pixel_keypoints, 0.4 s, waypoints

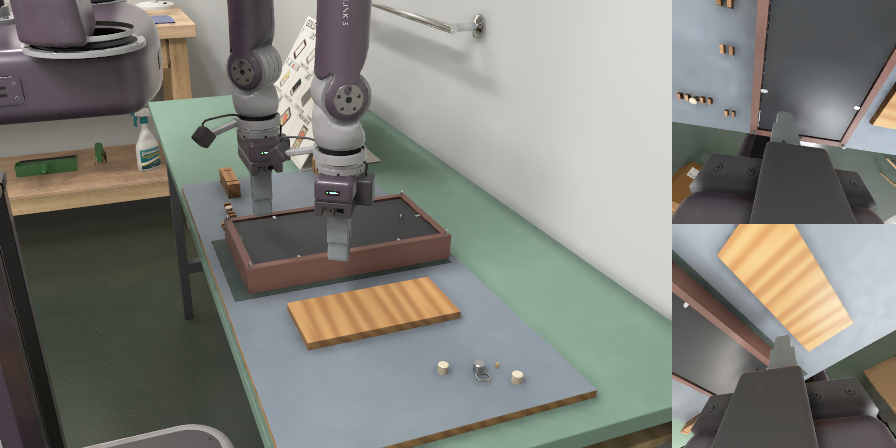R 4 37 913, -1 90 44, -19 43 -88, 0. L -118 -28 1051, 0 90 43, 34 41 -85, 0. Base. Camera 524, 0 -90 -44

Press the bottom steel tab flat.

R557443426558566429549575432 L402378455408493457405485457 B500501500
